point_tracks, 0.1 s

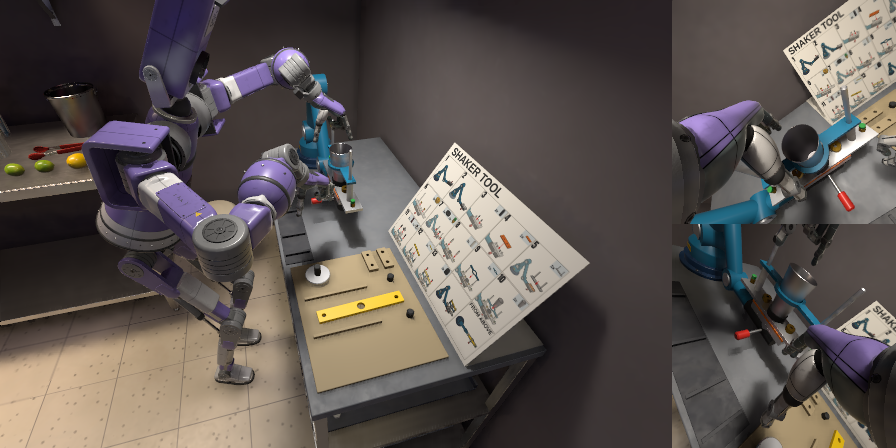R -65 -59 1000, 1 75 66, 71 -47 52, 95, tips 15 -9 124, 23 98 127, 6 103 125, -10 41 66. L -9 -271 1062, 0 79 61, -99 10 -13, 66, tips 15 7 124, 15 -103 124, 6 -44 74, -10 -40 66. Base. Camera 796, -1 -76 -65
0: (310.6, 168.0, 0.922)
1: (297.9, 211.7, 0.970)
2: (327.0, 194.7, 1.031)
3: (0.015, -0.009, 0.124)
4: (0.023, 0.098, 0.127)
5: (0.006, 0.103, 0.125)
6: (-0.010, 0.041, 0.066)
10: (331.9, 97.5, 0.989)
11: (318.4, 137.3, 1.056)
12: (345.5, 135.6, 1.068)
13: (0.015, 0.007, 0.124)
14: (0.015, -0.103, 0.124)
15: (0.006, -0.044, 0.074)
16: (-0.010, -0.040, 0.066)
base: (0.000, 0.000, 0.000)

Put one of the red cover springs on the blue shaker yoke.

0: (310.2, 167.7, 0.922)
1: (297.4, 211.5, 0.971)
2: (326.8, 194.4, 1.031)
3: (0.014, -0.010, 0.124)
4: (0.024, 0.103, 0.125)
10: (321.2, 87.8, 1.008)
11: (310.1, 127.4, 1.074)
12: (331.7, 127.7, 1.077)
13: (0.015, -0.005, 0.124)
14: (0.015, -0.090, 0.126)
